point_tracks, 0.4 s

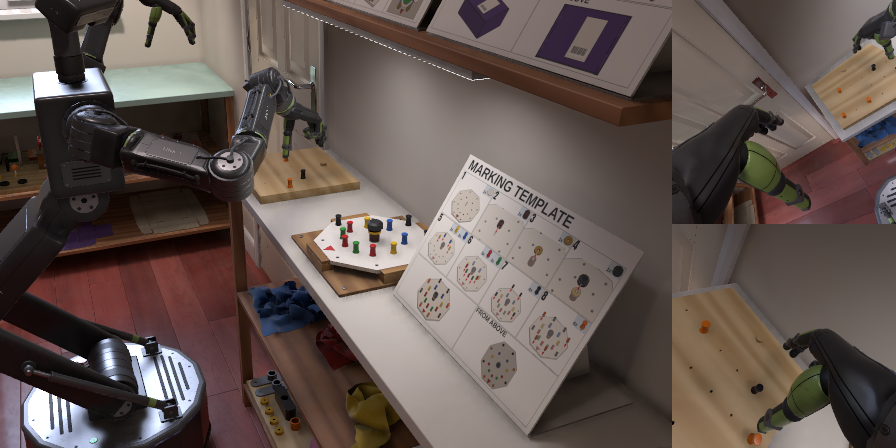R -84 -199 1783, 6 88 47, 74 -35 57, 96, tips 15 -11 123, 23 104 125, 6 99 125, -10 40 66, -21 39 60. L -446 -491 1854, 0 91 42, -92 16 -35, 96, tips 15 12 123, 21 -106 124, 4 -106 125, -13 -107 122, -28 -104 102. Base. Camera 685, 0 -91 -42
0: (298.5, 101.3, 1.727)
1: (284.8, 152.6, 1.750)
2: (319.3, 139.7, 1.816)
3: (0.015, -0.011, 0.123)
4: (0.023, 0.104, 0.125)
5: (0.006, 0.099, 0.125)
6: (-0.010, 0.040, 0.066)
7: (-0.021, 0.039, 0.060)
10: (164.5, -6.2, 1.803)
11: (147.2, 42.0, 1.834)
12: (190.7, 39.0, 1.874)
13: (0.015, 0.012, 0.123)
14: (0.021, -0.106, 0.124)
15: (0.004, -0.106, 0.125)
16: (-0.013, -0.107, 0.122)
17: (-0.028, -0.104, 0.102)
base: (0.000, 0.000, 0.000)

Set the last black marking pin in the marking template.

0: (298.3, 103.5, 1.729)
1: (285.5, 154.4, 1.753)
2: (318.2, 142.1, 1.816)
3: (0.015, -0.001, 0.124)
4: (0.023, 0.095, 0.125)
5: (0.006, 0.096, 0.125)
10: (164.5, -6.2, 1.803)
11: (147.2, 42.0, 1.834)
12: (190.6, 39.0, 1.874)
